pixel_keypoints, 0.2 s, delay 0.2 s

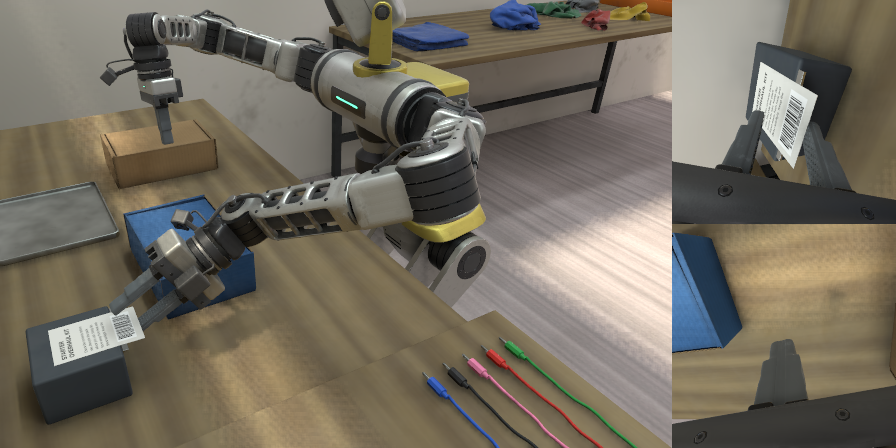R -344 -175 1157, 8 92 37, -52 -28 81, 0. L -285 125 792, -77 63 -11, 43 63 65, 38. Base. Camera 607, 1 -86 -51

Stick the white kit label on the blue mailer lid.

R320281500 L364551500302640487290625514 B500500500
